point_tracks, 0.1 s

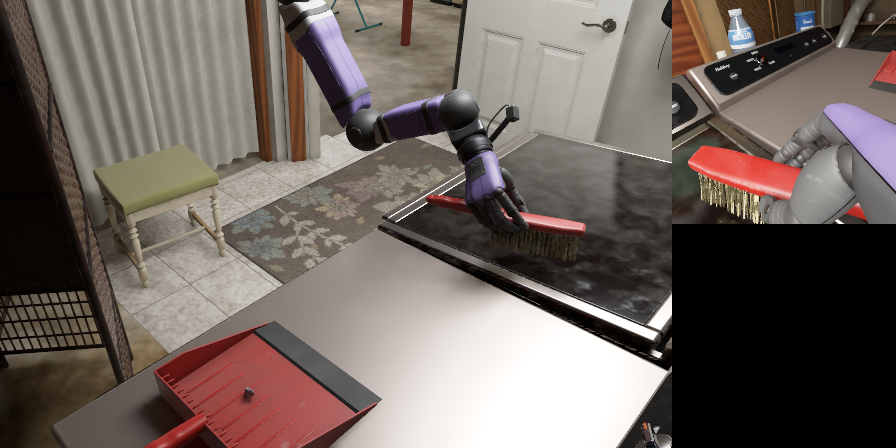R 330 -9 1013, 65 74 16, -39 51 -77, 31, tips 15 22 122, 21 68 123, 4 68 123, -13 63 119, -27 67 108. Base. Camera 669, 0 -82 -57
0: (479.0, 167.2, 0.993)
1: (522.1, 210.9, 1.032)
2: (518.1, 225.5, 0.993)
3: (0.015, 0.022, 0.122)
4: (0.021, 0.068, 0.123)
5: (0.004, 0.068, 0.123)
6: (-0.013, 0.063, 0.119)
7: (-0.027, 0.067, 0.108)
base: (0.000, 0.000, 0.000)

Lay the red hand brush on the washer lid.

0: (495.3, 162.1, 1.010)
1: (536.4, 206.6, 1.046)
2: (534.6, 216.6, 1.017)
3: (0.017, 0.038, 0.118)
4: (0.021, 0.060, 0.122)
5: (0.004, 0.062, 0.121)
6: (-0.013, 0.062, 0.119)
